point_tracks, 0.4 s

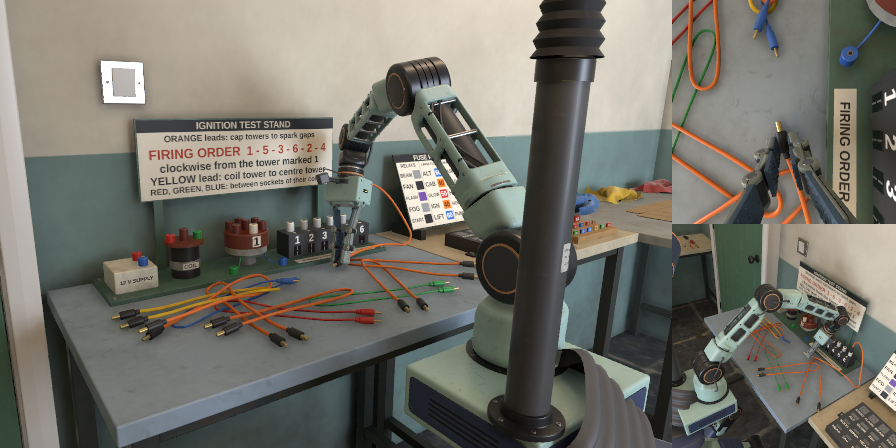R 11 72 1223, -12 99 -11, -80 -3 60, 13. Base. Camera 387, 2 -97 -23
0: (346.0, 203.5, 1.236)
1: (345.7, 254.2, 1.213)
2: (334.2, 253.3, 1.233)
base: (0.000, 0.000, 0.000)

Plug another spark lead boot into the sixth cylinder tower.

0: (334.7, 190.6, 1.188)
1: (326.2, 242.7, 1.180)
2: (318.3, 240.8, 1.187)
